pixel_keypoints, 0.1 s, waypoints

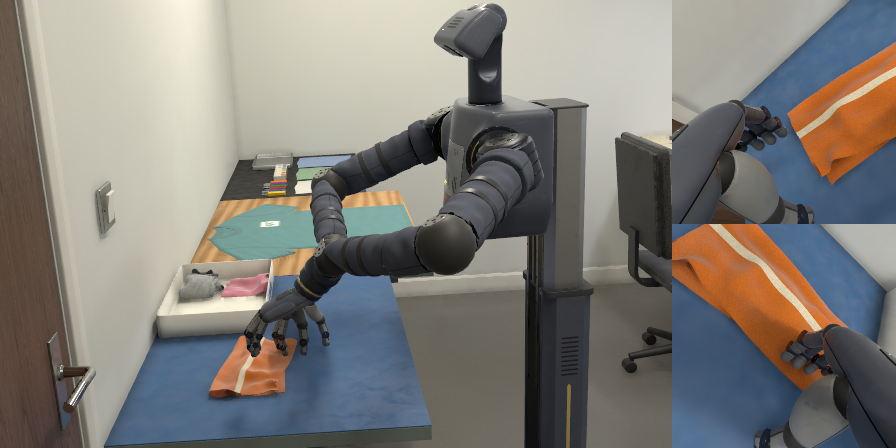R -69 268 1804, 19 95 23, -98 20 -5, 76, tips 15 2 125, 21 92 125, 4 93 125, -13 93 122, -28 94 107. L -110 243 1600, -1 96 27, 100 3 -7, 76, tips 15 -2 125, 21 -92 125, 4 -93 125, -12 -93 121, -28 -94 108. Base. Camera 748, -6 -96 -26

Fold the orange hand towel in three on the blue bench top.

R467604499496673499457686499t500500500m500498500r500500500l500500500 L444597500469684500419681500t500500500i500499500m500500500r500500500l500500500 B500500500
